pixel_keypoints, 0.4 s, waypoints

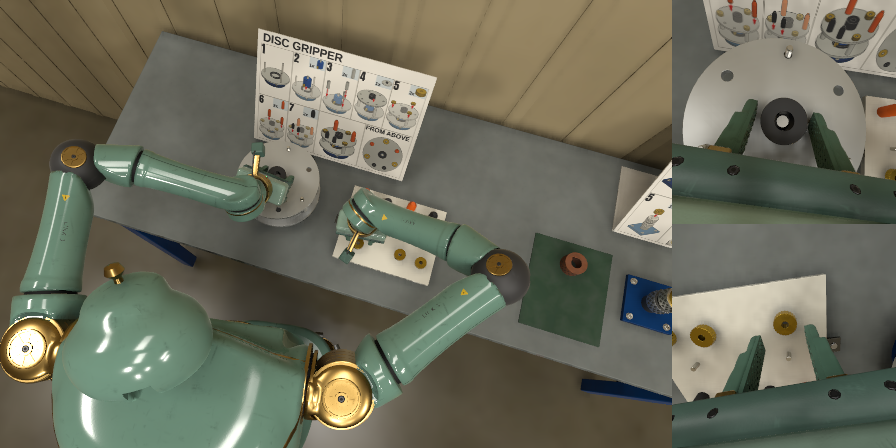R 58 34 1114, 0 29 96, -98 -21 6, 44. L -139 -115 1084, 21 -31 93, 93 37 -9, 55. Base. Camera 2007, 1 -28 -96

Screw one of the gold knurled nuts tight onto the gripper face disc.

R526498499535523499510515499 L422445500456437499424417500 B500500500
